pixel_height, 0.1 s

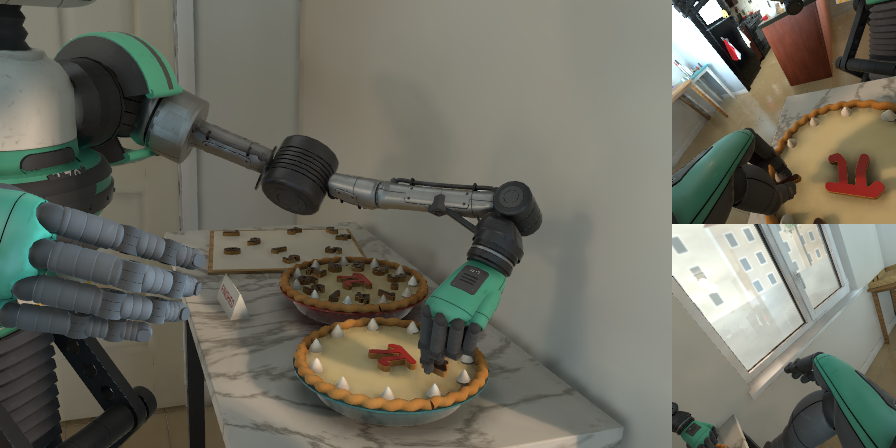R -134 146 445, 63 39 67, 74 -7 -66, 96, tips 15 -12 123, 21 106 124, 4 106 125, -13 107 122, -28 104 102. L 138 398 804, -13 99 10, 62 0 78, 0, tips 15 -38 124, 16 -57 126, 7 -45 64, -10 -42 57, -22 -42 51. Base. Camera 473, 1 27 96, 100 -3 0

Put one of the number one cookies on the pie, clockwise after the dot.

R130250327500500500500 L435364070499502499500t501492497i501508497m500501500r500500500l501500500 B500500500
